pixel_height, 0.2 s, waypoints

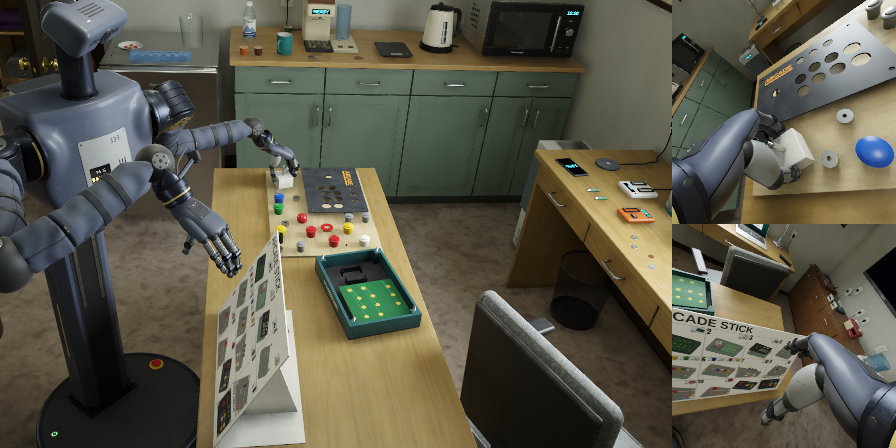R -200 778 1020, 0 100 0, 92 0 -39, 96, tips 15 -12 123, 21 106 124, 4 106 125, -13 107 122, -28 104 102. L -110 1086 1908, 0 100 0, -91 0 -41, 48, tips 16 -14 124, 22 -77 125, 5 -77 125, -13 -77 121, -27 -86 110. Base. Camera 1130, 4 55 83, 100 -7 0

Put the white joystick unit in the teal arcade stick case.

R210257352t500500500 L289172092500500500486t503457486i499525494m500515496r500505499l500498500 B500500500
